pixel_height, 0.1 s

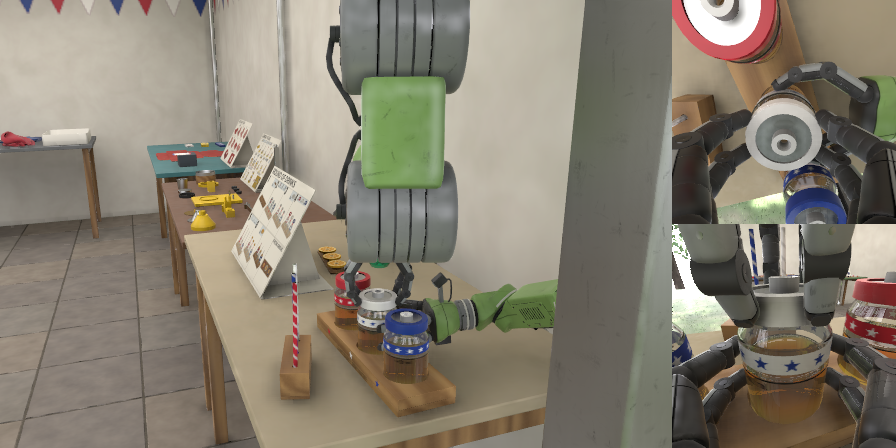R 79 475 1030, -99 10 -10, -10 0 99, 72, tips 18 -42 147, 18 45 146, -18 45 146, -18 -42 147. L 74 410 1032, 0 100 1, 100 0 0, 56, tips 21 35 146, 18 -37 147, -18 -39 146, -18 38 146. Base. Camera 543, 0 25 97, 100 1 0

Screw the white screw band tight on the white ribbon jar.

R379327068500498500501t500499500i500501500m500501500r500499500 L377294135499498500502t500501500i500498500m500499500r500502500 B500500500
